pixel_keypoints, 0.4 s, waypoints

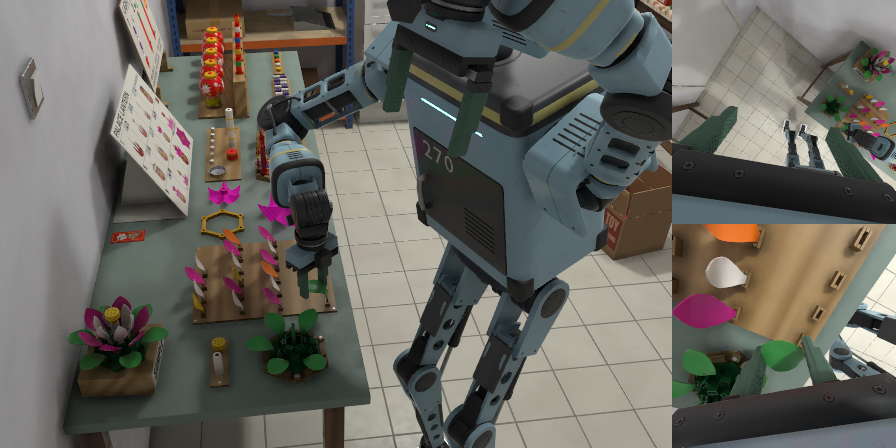R -50 138 1556, 1 82 58, 71 -41 57, 44. L 98 -114 788, -18 86 48, -52 -50 69, 110. Base. Camera 1084, 0 -81 -59

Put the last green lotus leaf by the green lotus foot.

R480525472468592485493592461 L613187500 B500500500
